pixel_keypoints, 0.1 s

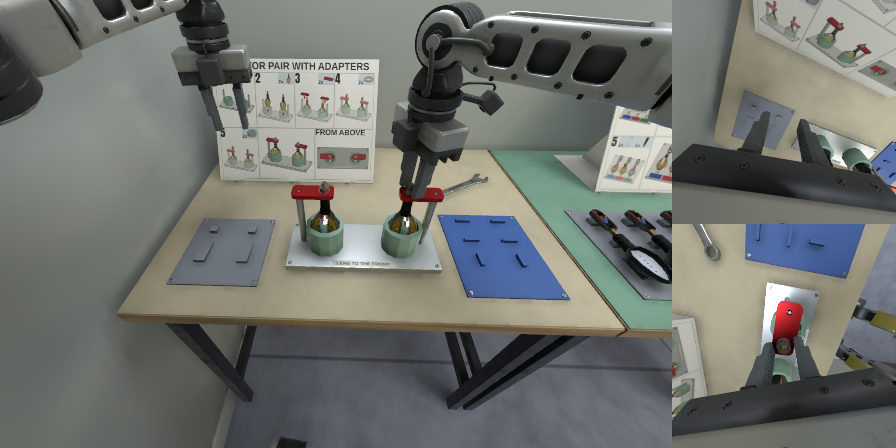R 131 -67 448, 0 72 70, 35 65 -67, 28. L -202 -196 505, 0 72 69, 99 -10 10, 39. Base. Head 8 44. Camera 422, 0 -72 -70

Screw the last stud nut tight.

R593329488568425490584448489 B500500500 E499500
